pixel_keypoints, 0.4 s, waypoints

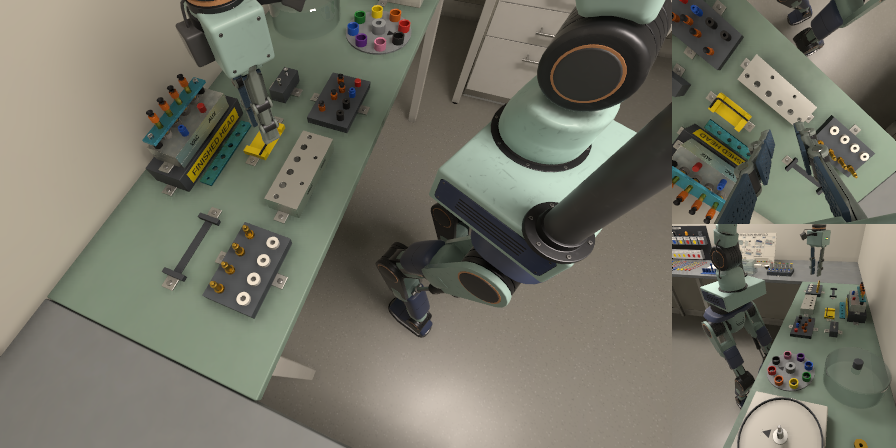R -112 -156 502, 5 43 90, 55 74 -38, 31. Camera 1430, -5 -44 -90

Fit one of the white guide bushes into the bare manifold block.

R401400545413459528438479542
